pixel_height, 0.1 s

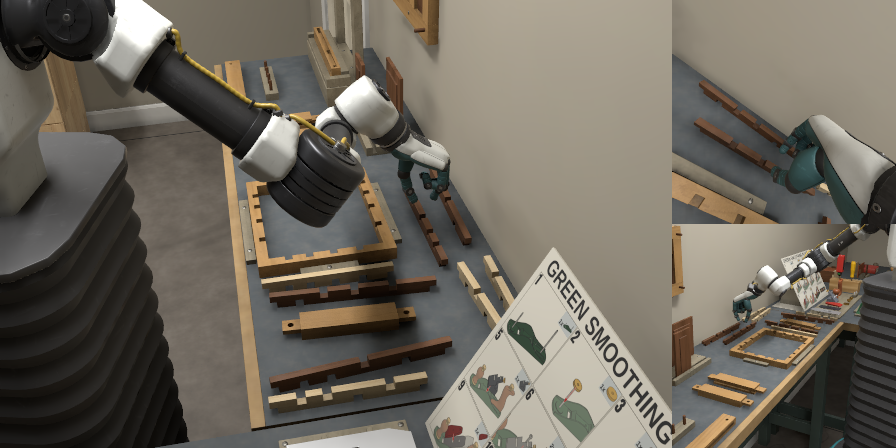R 119 723 1177, 0 100 -1, 99 0 17, 11, tips 15 27 124, 16 64 125, 6 43 74, -10 40 66, -21 39 60. Base. Camera 797, -3 55 83, 100 5 0

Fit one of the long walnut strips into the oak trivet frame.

R425205053500500500498t500502499i500499500m500500499r500501500l499500500 B500500500
